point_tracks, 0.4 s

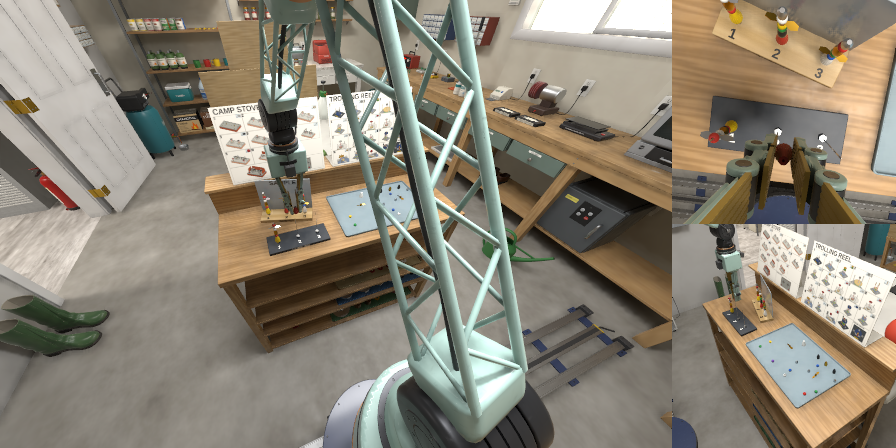R -157 -66 857, 1 71 71, 94 -25 24, 19. Camera 1583, 0 -71 -70
0: (289.1, 179.3, 0.772)
1: (289.0, 206.9, 0.853)
2: (298.9, 204.6, 0.862)

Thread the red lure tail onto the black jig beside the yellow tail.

0: (288.0, 183.4, 0.777)
1: (288.2, 210.5, 0.857)
2: (296.8, 208.6, 0.865)
